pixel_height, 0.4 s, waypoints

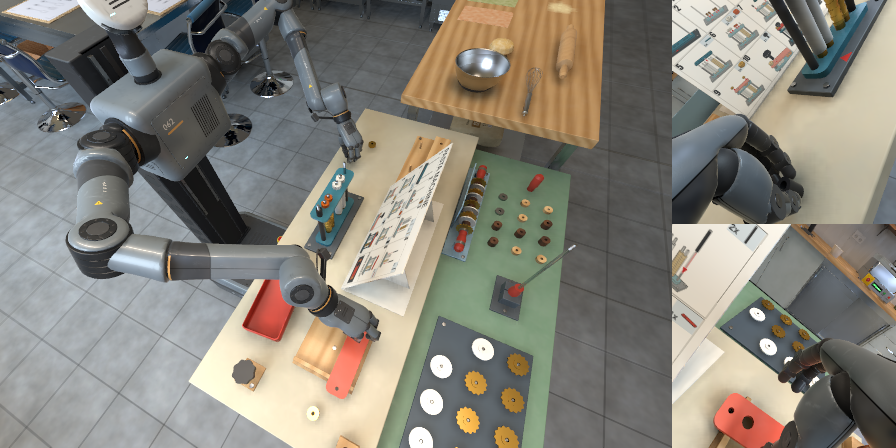R 5 727 181, -1 100 0, 90 1 -43, 70, tips 17 4 123, 27 90 125, 6 90 125, -13 40 67. L 8 828 821, 0 100 1, -57 -1 82, 10, tips 17 -33 124, 25 -61 124, 6 -58 125, -13 -40 61. Base. Camera 857, -4 85 53, 100 5 0

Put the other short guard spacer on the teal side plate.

R353322130499500500501t500501500i500500500m500500500r500500499 L348151073499501499490t501493498i500503499m500505498r500499498 B500500500
